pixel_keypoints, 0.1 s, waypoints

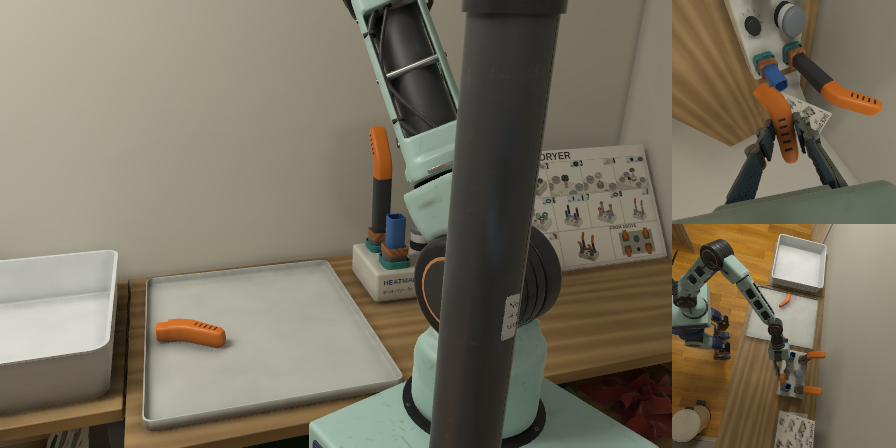R 282 -118 1186, 53 45 71, -41 -61 68, 31. Base. Camera 608, 1 -94 -35

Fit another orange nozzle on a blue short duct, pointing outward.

R613354518644397525640388505 B500500500
